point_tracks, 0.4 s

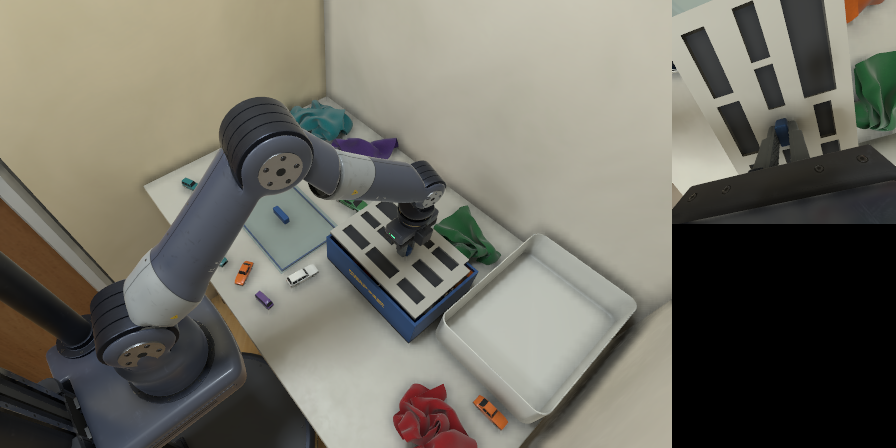R 160 55 907, 2 57 82, 78 -53 35, 16. Base. Camera 1690, -1 -60 -80
0: (412.1, 216.5, 0.808)
1: (399.0, 251.2, 0.900)
2: (410.1, 242.7, 0.913)
base: (0.000, 0.000, 0.000)

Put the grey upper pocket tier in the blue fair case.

0: (411.9, 219.6, 0.810)
1: (401.2, 252.0, 0.905)
2: (407.4, 247.2, 0.912)
